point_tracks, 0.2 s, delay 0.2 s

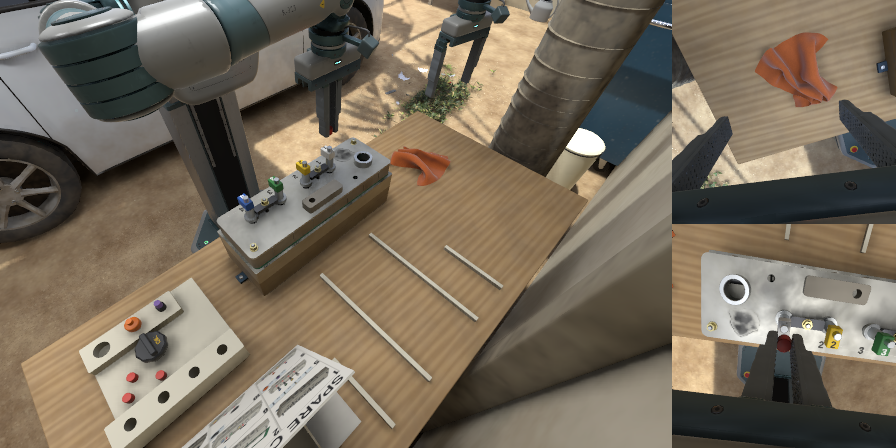R -16 -214 698, -2 61 79, -72 54 -44, 16. L 309 -383 860, -1 61 79, -83 43 -35, 128. Base. Camera 1482, 1 -61 -79
0: (327.7, 73.7, 0.603)
1: (333.5, 123.7, 0.706)
2: (321.8, 130.3, 0.690)
10: (462.3, 36.1, 0.765)
11: (428.1, 91.2, 0.835)
12: (466.1, 76.2, 0.886)
base: (0.000, 0.000, 0.000)

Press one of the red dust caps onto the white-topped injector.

0: (327.2, 75.1, 0.606)
1: (330.8, 126.2, 0.705)
2: (324.3, 129.9, 0.696)
10: (462.2, 35.9, 0.765)
11: (428.0, 91.0, 0.835)
12: (466.0, 76.1, 0.886)
